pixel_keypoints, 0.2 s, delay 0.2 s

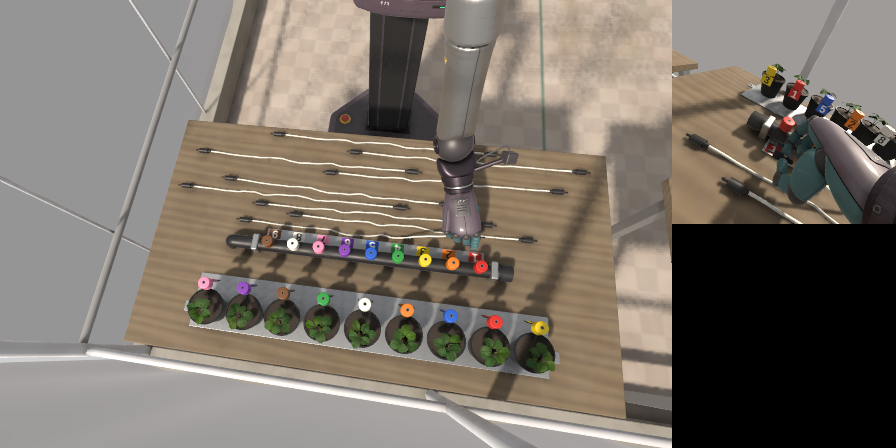R 309 34 885, 33 49 81, -8 87 -49, 1, tips 19 35 107, 18 56 109, 6 46 61, -10 43 55, -22 43 50. Base. Camera 909, -7 -31 -95

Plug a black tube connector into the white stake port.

R622464436607516440609524442t501519487i505481486m500500500r500500500l500499501 B500500500
